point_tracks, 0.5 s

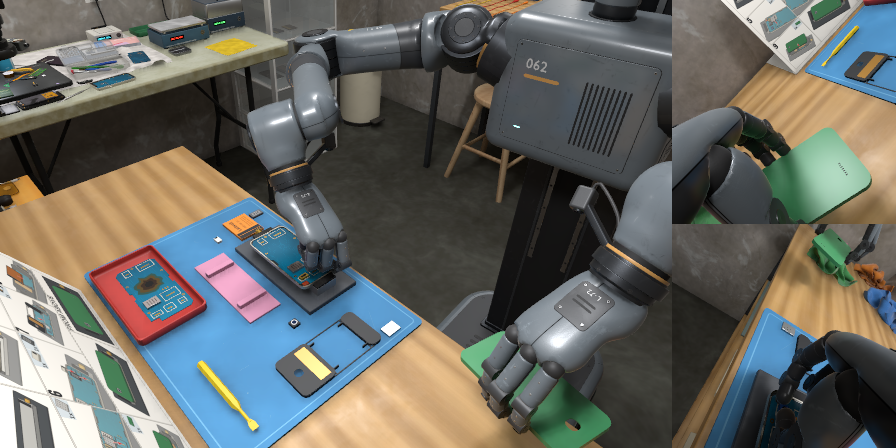R -19 65 772, -1 78 63, 53 53 -66, 0, tips 17 36 108, 25 55 110, 6 45 63, -14 43 57. L 202 162 516, 1 79 61, 89 -29 36, 68, tips 17 -6 124, 27 -90 125, 6 -90 125, -16 -90 121. Camera 1355, -1 -79 -61
0: (322.0, 203.1, 0.697)
1: (319.6, 261.1, 0.779)
2: (326.2, 268.6, 0.766)
3: (0.017, 0.036, 0.108)
4: (0.025, 0.055, 0.110)
5: (0.006, 0.045, 0.063)
6: (-0.014, 0.043, 0.057)
10: (558.4, 297.8, 0.443)
11: (558.6, 361.7, 0.532)
12: (496.3, 395.8, 0.500)
13: (0.017, -0.006, 0.124)
14: (0.027, -0.090, 0.125)
15: (0.006, -0.090, 0.125)
16: (-0.016, -0.090, 0.121)

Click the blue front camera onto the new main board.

0: (319.8, 200.5, 0.690)
1: (317.3, 258.4, 0.774)
2: (324.9, 267.2, 0.758)
3: (0.017, 0.032, 0.107)
4: (0.025, 0.059, 0.110)
6: (-0.013, 0.043, 0.057)
10: (557.8, 298.0, 0.443)
11: (552.9, 364.8, 0.529)
12: (501.6, 392.9, 0.503)
13: (0.017, -0.019, 0.123)
14: (0.030, -0.083, 0.125)
15: (0.005, -0.086, 0.124)
16: (-0.019, -0.089, 0.121)
